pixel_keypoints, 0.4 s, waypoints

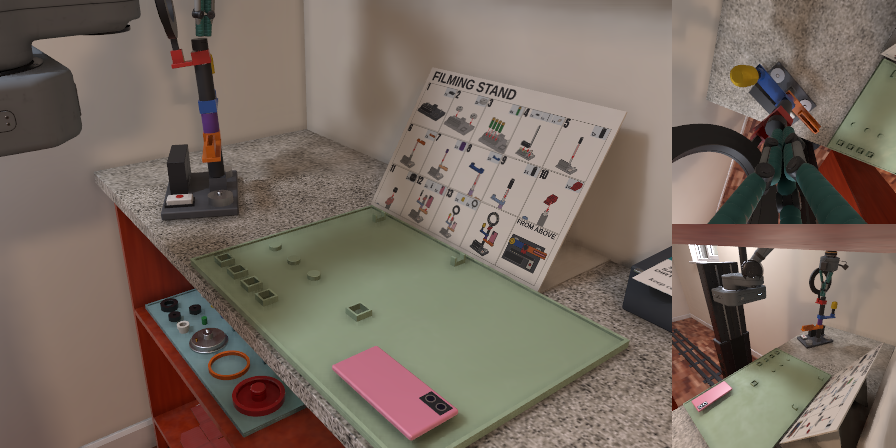R -253 -368 1161, -9 91 41, 98 2 19, 2. Camera 1386, -1 -90 -43

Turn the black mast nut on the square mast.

R362125511358212510366212509
